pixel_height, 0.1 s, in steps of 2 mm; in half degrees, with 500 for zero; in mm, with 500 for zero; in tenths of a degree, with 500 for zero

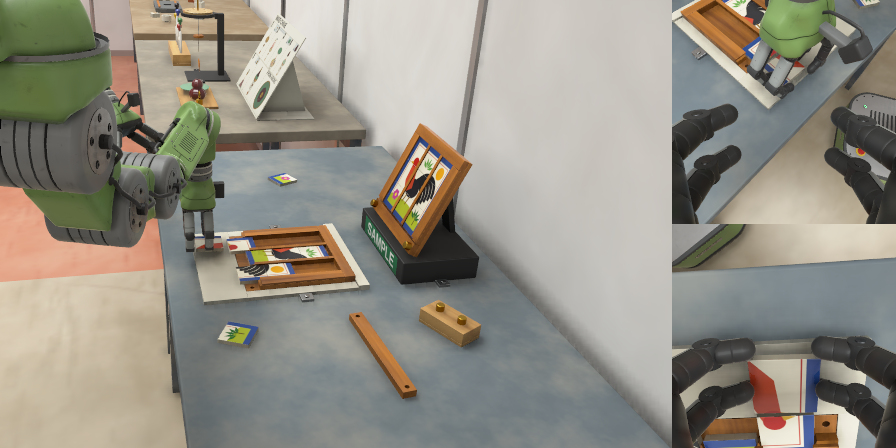R -238 687 1272, 0 100 -1, -24 1 97, 37, tips 18 -26 131, 18 26 131, -18 31 132, -18 -31 132. L -355 566 1361, 61 70 -37, -52 0 -85, 70, tips 18 43 145, 18 -43 145, -18 -43 145, -18 42 146. Base. Camera 1510, 3 44 90, 100 -7 0

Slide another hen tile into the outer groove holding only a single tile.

R201247406501496499501t500500500i500501500m500472486r500526486 L147168472500500500499t500500500i500500499m500501500r500499500
